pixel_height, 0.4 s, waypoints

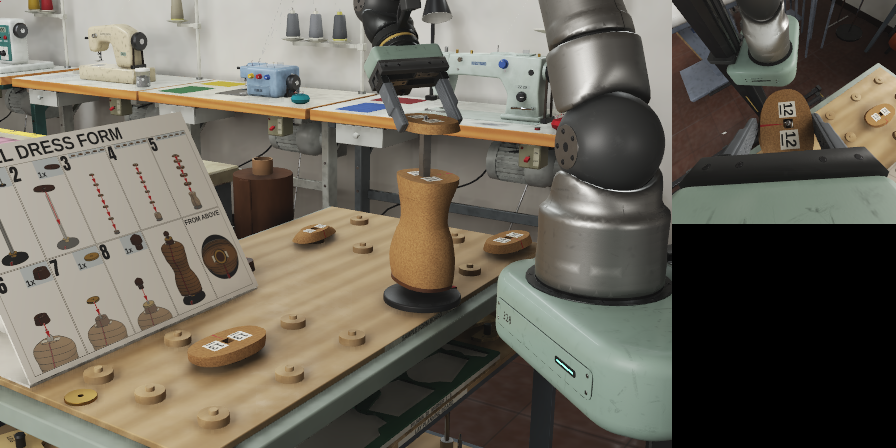R 130 210 1277, 29 70 -65, -91 1 -40, 77. Base. Camera 492, 0 27 96, 100 1 0

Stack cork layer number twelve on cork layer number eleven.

R427147240500500500492 B500500500
